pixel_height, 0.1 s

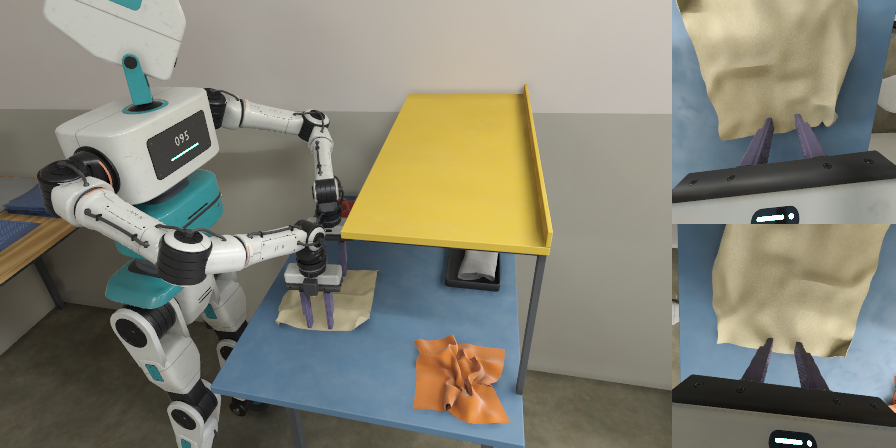R -111 827 893, 0 100 0, 98 0 -18, 41. L -74 827 1102, 1 100 1, -98 0 17, 40. Base. Camera 841, -4 52 85, 100 9 0

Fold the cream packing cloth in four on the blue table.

R320323008500500500499 L334271009500500500499 B500500500
